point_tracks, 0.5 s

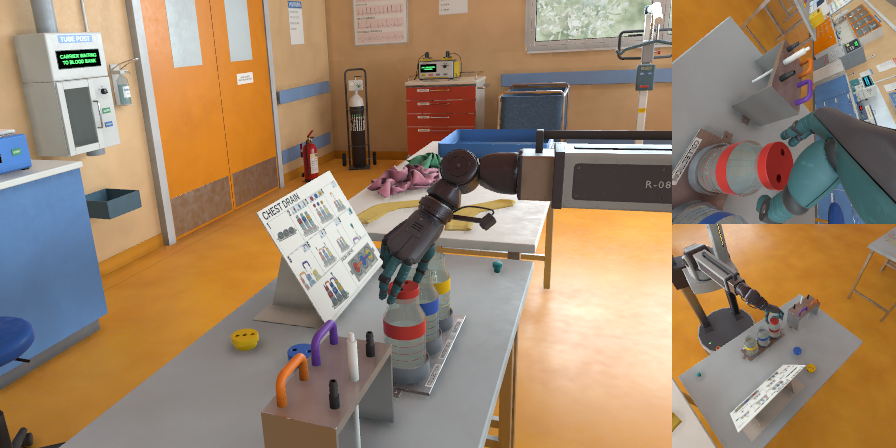R 121 113 1068, -19 84 51, -67 27 -69, 77, tips 15 1 122, 24 93 122, 6 93 123, -8 29 73, -18 31 65. Base. Camera 1374, -6 -95 -30
0: (419.1, 230.3, 1.006)
1: (417.0, 276.3, 1.101)
2: (385.5, 294.9, 1.034)
3: (0.015, 0.001, 0.122)
4: (0.024, 0.093, 0.122)
5: (0.006, 0.093, 0.123)
6: (-0.008, 0.029, 0.073)
7: (-0.018, 0.031, 0.065)
base: (0.000, 0.000, 0.000)

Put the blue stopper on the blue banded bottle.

0: (408.0, 214.0, 1.008)
1: (405.9, 261.1, 1.104)
2: (375.2, 279.5, 1.035)
3: (0.016, 0.001, 0.122)
6: (-0.008, 0.031, 0.077)
7: (-0.018, 0.032, 0.071)
